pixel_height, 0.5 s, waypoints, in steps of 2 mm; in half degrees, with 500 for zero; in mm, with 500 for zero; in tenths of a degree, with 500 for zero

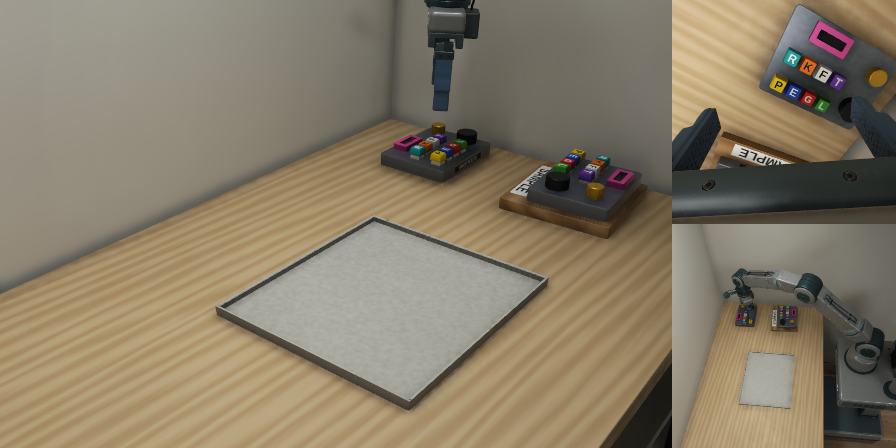R 157 365 1151, 0 100 0, 9 0 100, 110. Base. Camera 1318, 1 45 89, 100 -2 0

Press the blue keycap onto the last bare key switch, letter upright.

R457077482500541500500
